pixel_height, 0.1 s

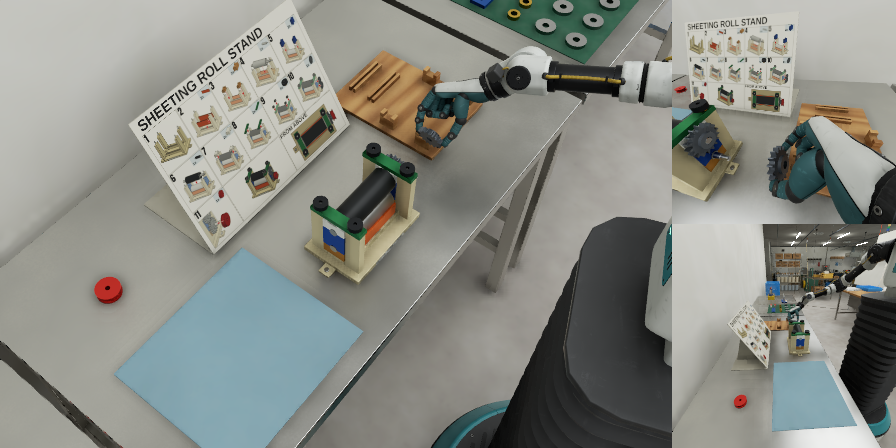R 186 1154 1028, -42 77 -48, -76 -1 65, 31, tips 11 13 124, 15 74 125, 6 45 62, -10 43 56, -22 41 51. Base. Camera 1233, 0 82 57, 100 0 0

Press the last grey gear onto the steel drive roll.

R422143072488499511485t503521497i502481496r500500500l500500501 B500500500
